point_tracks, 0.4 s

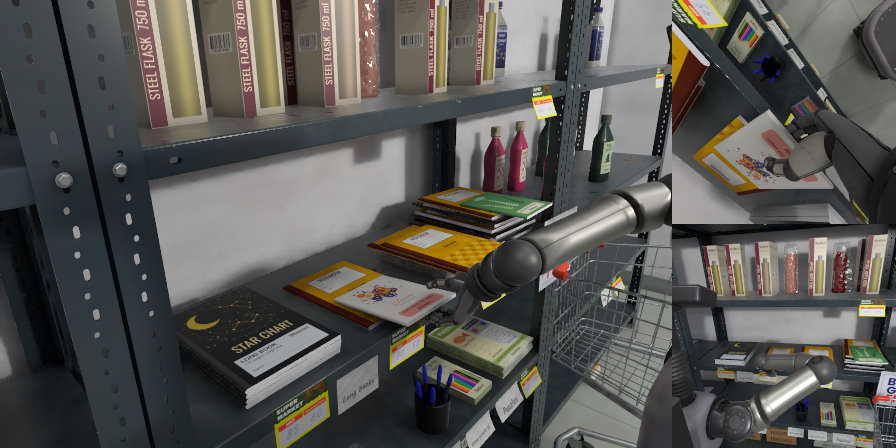R 180 135 877, -68 -8 73, 14 96 23, 27, tips 12 20 104, 17 59 106, 3 59 105, -11 59 102. Base. Camera 459, -5 -95 -32
0: (490.5, 308.9, 0.789)
1: (430.3, 283.5, 0.872)
2: (432.6, 306.7, 0.882)
3: (0.012, 0.020, 0.104)
4: (0.017, 0.059, 0.106)
5: (0.003, 0.059, 0.105)
6: (-0.011, 0.059, 0.102)
base: (0.000, 0.000, 0.000)

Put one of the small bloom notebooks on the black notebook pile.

0: (492.5, 313.0, 0.789)
1: (432.7, 283.8, 0.867)
2: (432.5, 300.2, 0.877)
3: (0.013, 0.027, 0.105)
4: (0.017, 0.055, 0.106)
5: (0.003, 0.050, 0.105)
6: (-0.011, 0.051, 0.102)
